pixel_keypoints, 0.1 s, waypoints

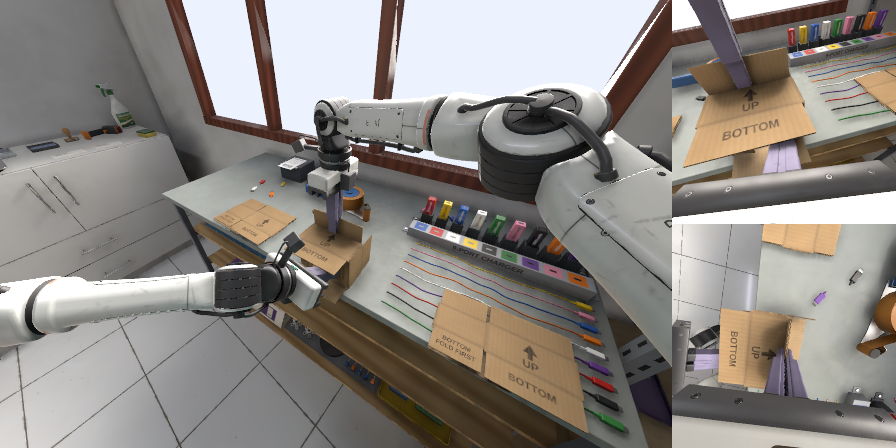R -3 6 573, 0 79 62, 55 -51 66, 2. L -8 119 549, 53 10 84, 75 40 -52, 0. Base. Head -7 38. Camera 479, 0 -79 -61

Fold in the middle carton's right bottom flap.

R499444510497509511500504503 L481578545513576534504568540 B500500500 E501500
